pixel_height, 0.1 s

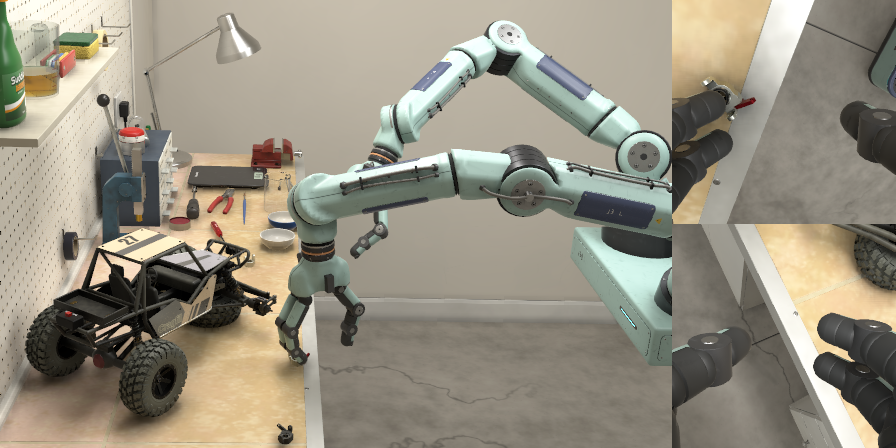R 46 722 1781, -40 79 -47, -88 -19 43, 45, tips 0 -35 177, 15 32 178, -15 33 178. L 11 820 1521, 8 100 2, 88 -8 47, 78, tips 0 51 177, 15 -50 178, -15 -49 178. Camera 860, 2 36 93, 100 -4 0

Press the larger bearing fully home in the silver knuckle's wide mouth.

R342240137500500500501t500500500i500500500m500500500 L322343038500500499501t500500500i500500501m500500500
